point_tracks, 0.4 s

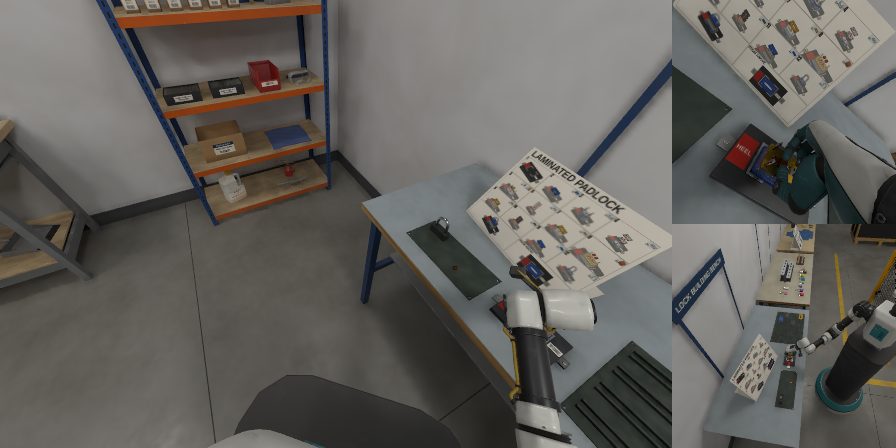R 521 250 654, 0 69 73, 89 -33 32, 2, tips 18 34 106, 18 57 108, 6 45 62, -10 43 56, -22 41 51. Base. Camera 691, 0 -69 -73
0: (563.8, 296.6, 0.567)
1: (530.7, 320.2, 0.651)
2: (536.1, 316.4, 0.658)
3: (0.018, 0.034, 0.106)
4: (0.018, 0.057, 0.108)
5: (0.006, 0.045, 0.062)
6: (-0.010, 0.043, 0.056)
7: (-0.022, 0.041, 0.051)
base: (0.000, 0.000, 0.000)

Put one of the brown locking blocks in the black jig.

0: (564.4, 296.2, 0.566)
1: (530.7, 320.2, 0.649)
2: (537.0, 315.7, 0.657)
3: (0.018, 0.030, 0.107)
4: (0.018, 0.060, 0.108)
5: (0.006, 0.045, 0.063)
